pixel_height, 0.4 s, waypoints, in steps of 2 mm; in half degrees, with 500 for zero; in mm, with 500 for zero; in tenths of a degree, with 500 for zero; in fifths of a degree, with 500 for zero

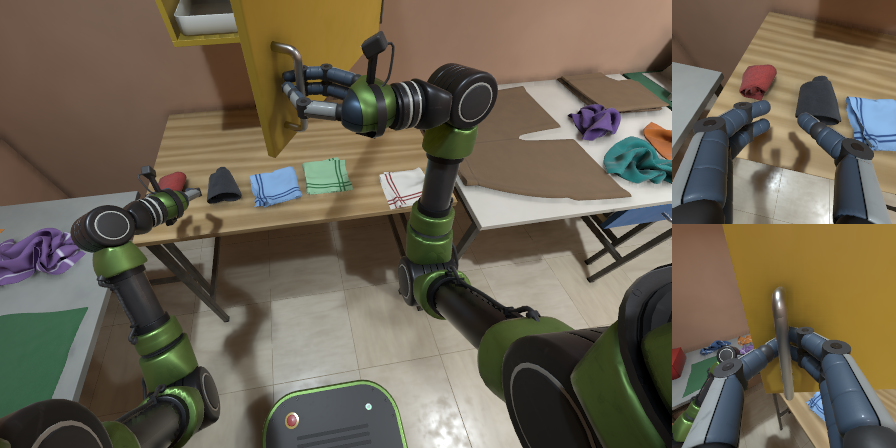R -62 225 401, -92 0 38, 38 0 92, 0, tips 0 -5 143, 12 4 146, -12 4 146. L -392 544 478, -25 58 78, 95 0 31, 30, tips 0 24 145, 12 -23 146, -12 -23 147. Base. Head -9 54. Camera 1455, 0 82 58, 100 0 0

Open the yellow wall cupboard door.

R334093615500496500500t500500500i500499500m500500500 L178193455500500500501t500500500i500500500m500499500 B500500500 E500500
